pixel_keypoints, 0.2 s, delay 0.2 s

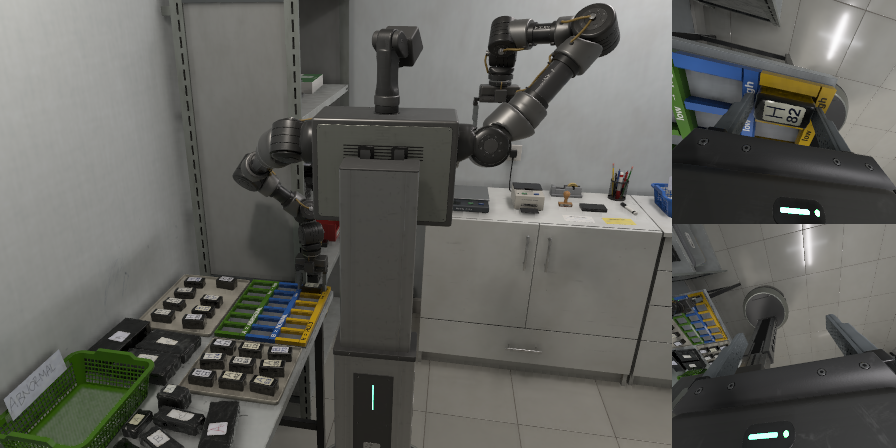R 478 -293 1628, 1 93 37, 99 5 -15, 110. L -86 226 1964, 0 93 37, 98 8 -20, 80. Base. Camera 1729, -1 -93 -37

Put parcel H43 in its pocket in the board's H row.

R662292500 L473540496487587496460583497 B500500500
